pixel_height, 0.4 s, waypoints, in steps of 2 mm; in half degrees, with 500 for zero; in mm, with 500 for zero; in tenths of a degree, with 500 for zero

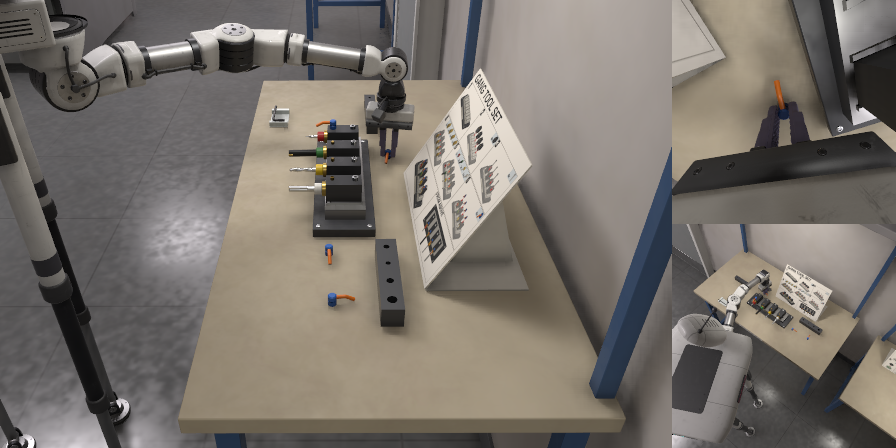R 127 731 1356, -1 100 0, -98 -1 19, 15. Base. Camera 1610, 0 57 82, 100 0 0

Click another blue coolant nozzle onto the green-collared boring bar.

R379122482499552500485 B500500500
